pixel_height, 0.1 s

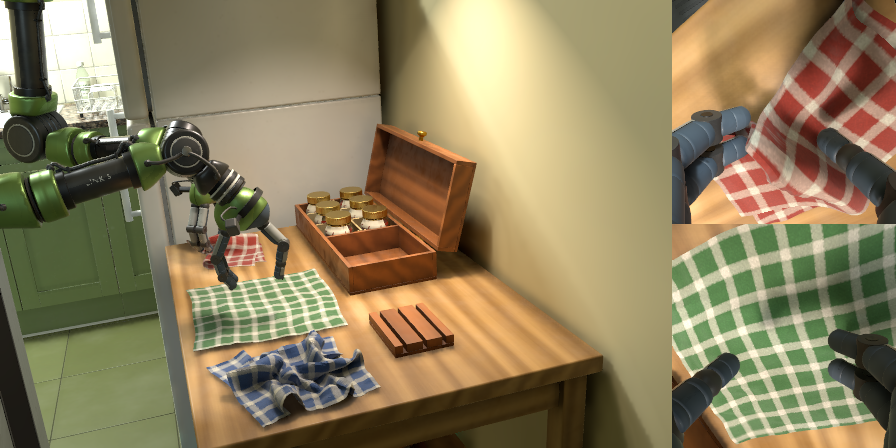R -169 444 1047, 8 100 0, -100 8 -3, 63, tips 0 -41 145, 12 39 147, -12 39 147. L -301 489 1357, -1 100 -3, 38 3 92, 47, tips 0 33 145, 12 -32 146, -12 -31 146. Base. Camera 522, -2 33 94, 100 7 0

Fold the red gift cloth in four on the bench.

R254274078500500500501t500500500i500500500 L211234044501492500510t500504500i500496500m500496500
